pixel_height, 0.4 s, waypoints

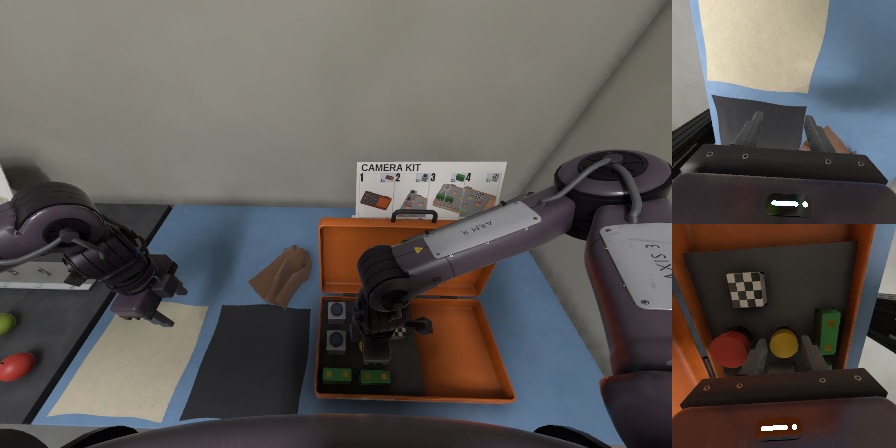R 76 599 157, 0 100 0, 1 0 -100, 49. L -348 510 209, 0 100 0, 1 0 100, 59. Base. Head 0 49. Camera 661, 0 75 66, 100 0 0

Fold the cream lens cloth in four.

R373336098 L173305152 B500500500 E500500
